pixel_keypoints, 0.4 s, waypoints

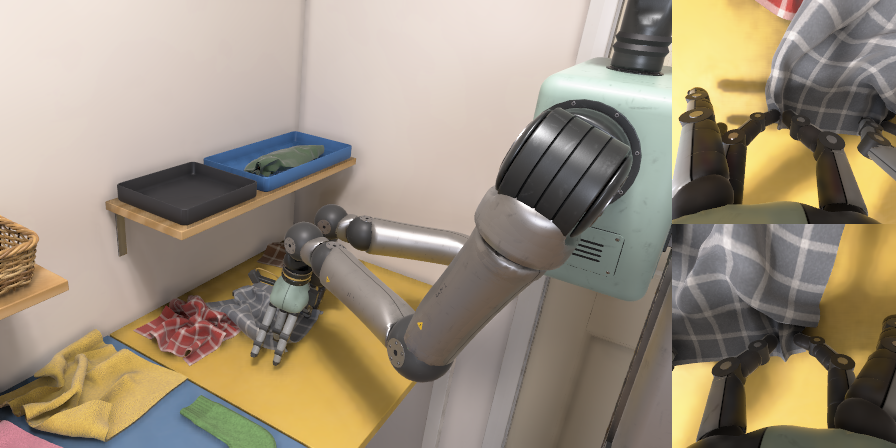R -58 199 1341, -21 87 44, 42 -33 85, 17, tips 0 -16 145, 23 102 129, 0 19 146, -23 102 129. L -114 231 1216, -22 85 49, 33 -40 85, 0, tips 0 6 145, 23 -88 141, 0 -12 147, -23 -78 145. Base. Camera 1549, 8 -91 -41

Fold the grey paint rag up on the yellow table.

R485562501473628506477623496t500509500i500500500m500494500r500500501 L457594500447657498445663503t500489495i500499499m500518492r500501500 B500500500
